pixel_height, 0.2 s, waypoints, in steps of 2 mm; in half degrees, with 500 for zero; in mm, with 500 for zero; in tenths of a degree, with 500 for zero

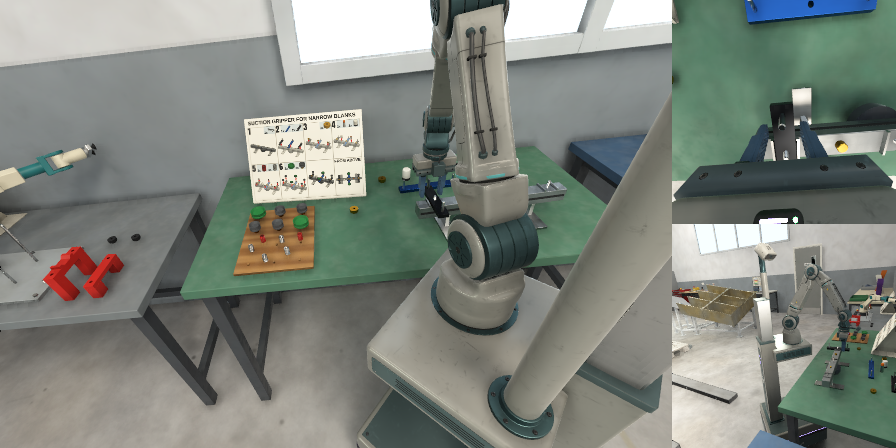R 236 546 793, 0 100 0, 99 0 10, 44. Base. Camera 1451, -6 63 77, 100 9 0

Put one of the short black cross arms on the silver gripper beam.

R430191453500500500500
